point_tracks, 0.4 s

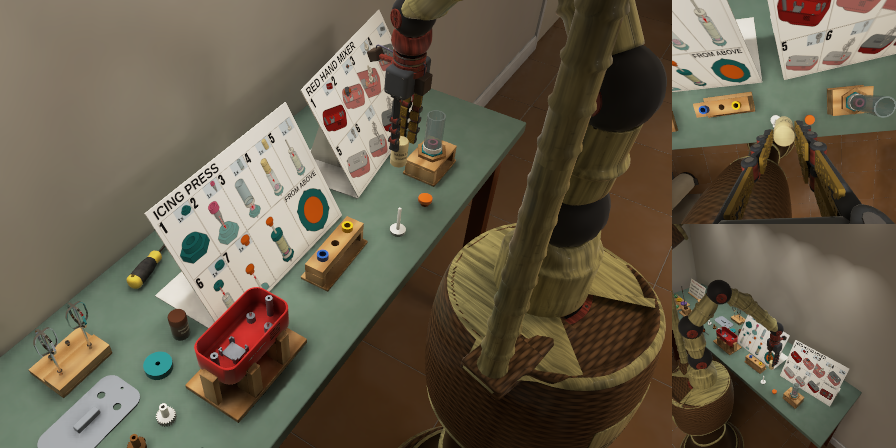R 137 -183 1404, -2 71 70, 60 -55 58, 35. Base. Camera 1960, 1 -71 -71
0: (405.3, 87.2, 1.319)
1: (392.9, 142.2, 1.388)
2: (407.1, 129.8, 1.419)
base: (0.000, 0.000, 0.000)

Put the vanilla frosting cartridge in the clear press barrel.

0: (431.5, 50.7, 1.381)
1: (417.0, 103.3, 1.455)
2: (433.8, 94.8, 1.478)
